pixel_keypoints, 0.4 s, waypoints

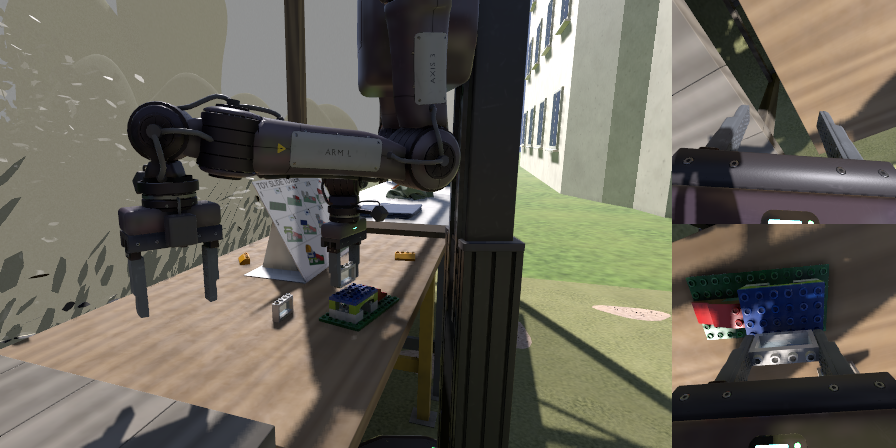R 19 111 888, 1 98 19, -54 17 -82, 63. L -203 95 534, 1 98 19, 79 -12 60, 75. Base. Camera 1106, -1 -98 -19

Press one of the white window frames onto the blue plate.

R506499502516573497498588506 L335471501378597500303622501 B500500500
